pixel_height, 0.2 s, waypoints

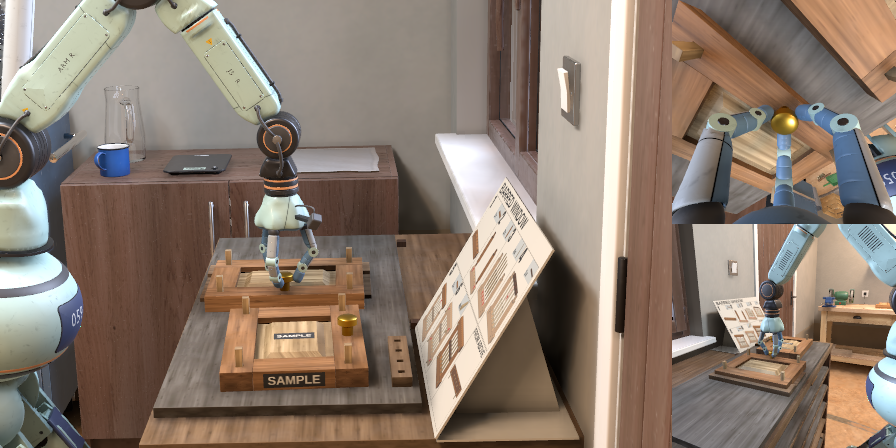R -105 597 1876, 0 100 0, -98 0 -18, 29, tips 0 -22 147, 20 12 147, -19 11 147. Base. Camera 672, -1 26 97, 100 2 0

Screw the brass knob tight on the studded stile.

R283275075501498499509t500494499i505502499m495503499 B500499500
